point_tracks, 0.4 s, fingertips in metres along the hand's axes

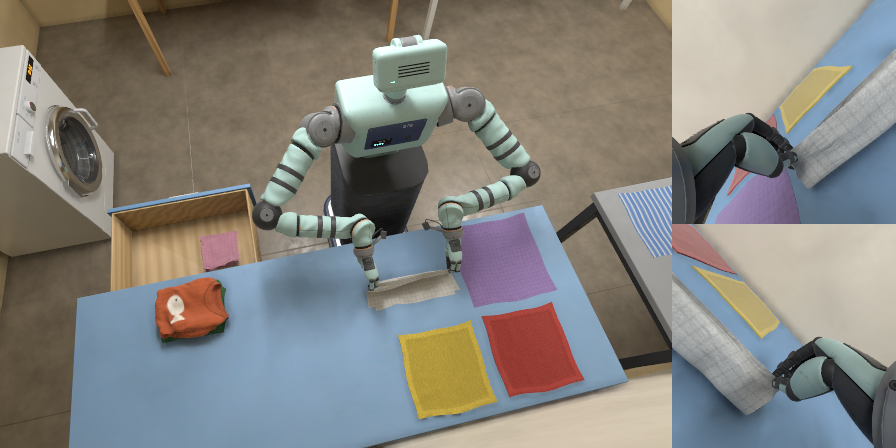R 118 198 1321, 6 66 75, 20 73 -66, 0, tips 13 38 102, 19 46 105, 4 43 103. L 381 146 1346, 6 66 75, -21 -73 65, 0, tips 16 -38 102, 17 -49 105, 4 -42 103. Base. Camera 2147, 0 -43 -90
0: (371.3, 261.9, 1.231)
1: (370.3, 280.9, 1.328)
2: (371.9, 285.9, 1.315)
3 thumb: (0.013, 0.038, 0.102)
4 index: (0.019, 0.046, 0.105)
5 middle: (0.004, 0.043, 0.103)
10: (455.0, 244.4, 1.256)
11: (448.0, 264.2, 1.353)
12: (450.3, 269.0, 1.340)
13 thumb: (0.016, -0.038, 0.102)
14 index: (0.017, -0.049, 0.105)
15 middle: (0.004, -0.042, 0.103)
base: (0.000, 0.000, 0.000)

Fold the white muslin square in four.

0: (368.2, 255.6, 1.266)
1: (367.9, 275.9, 1.359)
2: (369.4, 280.6, 1.345)
3 thumb: (0.017, 0.063, 0.087)
4 index: (0.016, 0.026, 0.095)
5 middle: (0.004, 0.036, 0.099)
10: (449.6, 238.5, 1.291)
11: (443.7, 259.4, 1.385)
12: (446.0, 263.9, 1.371)
13 thumb: (0.017, -0.062, 0.087)
14 index: (0.016, -0.026, 0.094)
15 middle: (0.004, -0.038, 0.100)
